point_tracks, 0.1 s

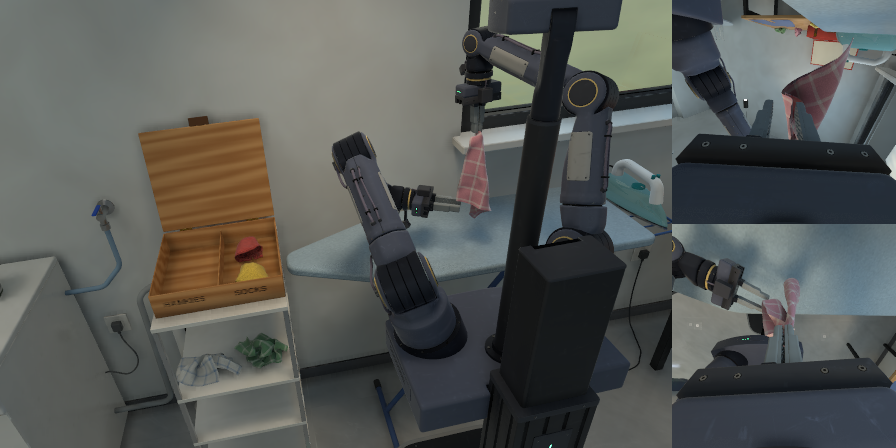R 385 -263 1306, 10 89 45, 96 -21 20, 2. L 348 -55 1383, 95 14 -27, 30 -52 80, 28. Base. Camera 1745, -7 -84 -53
0: (477.5, 82.2, 1.252)
1: (472.2, 127.6, 1.304)
2: (479.3, 126.3, 1.309)
10: (413.9, 199.0, 1.415)
11: (456.0, 200.0, 1.402)
12: (454.4, 208.2, 1.364)
base: (0.000, 0.000, 0.000)

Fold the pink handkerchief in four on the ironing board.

0: (477.6, 82.3, 1.252)
1: (472.6, 127.6, 1.304)
2: (479.1, 126.4, 1.308)
10: (414.0, 198.7, 1.410)
11: (456.3, 199.7, 1.397)
12: (454.6, 208.0, 1.358)
